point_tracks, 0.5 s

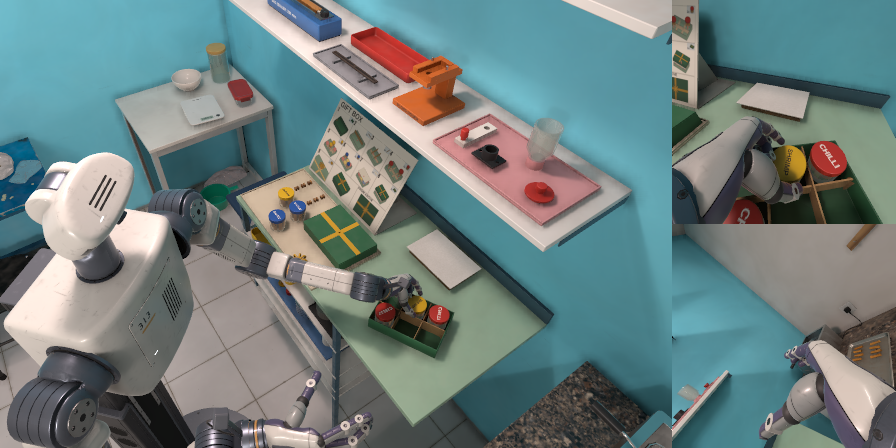R 7 300 838, 68 -56 48, 73 45 -51, 96, tips 15 -12 123, 21 106 124, 4 106 125, -13 107 122, -28 104 102. L 232 228 1406, 56 71 44, -35 68 -65, 42, tips 15 -7 125, 15 -86 126, 6 -43 74, -10 -41 64, -21 -40 58. Camera 1248, 1 -68 -74
0: (288.6, 451.4, 0.780)
1: (315.0, 376.4, 0.867)
2: (364.6, 418.9, 0.808)
3: (0.015, -0.012, 0.123)
4: (0.021, 0.106, 0.124)
5: (0.004, 0.106, 0.125)
6: (-0.013, 0.107, 0.122)
7: (-0.028, 0.104, 0.102)
10: (394.2, 274.2, 1.354)
11: (412.4, 310.1, 1.386)
12: (417.7, 293.3, 1.427)
13: (0.015, -0.007, 0.125)
14: (0.015, -0.086, 0.126)
15: (0.006, -0.043, 0.074)
16: (-0.010, -0.041, 0.064)
17: (-0.021, -0.040, 0.058)

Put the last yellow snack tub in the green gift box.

0: (288.6, 451.5, 0.780)
1: (315.0, 376.4, 0.867)
2: (364.5, 419.0, 0.808)
10: (379.2, 255.5, 1.349)
11: (399.6, 289.9, 1.386)
12: (402.6, 272.6, 1.429)
14: (0.015, -0.087, 0.126)
16: (-0.010, -0.040, 0.066)
17: (-0.021, -0.040, 0.059)
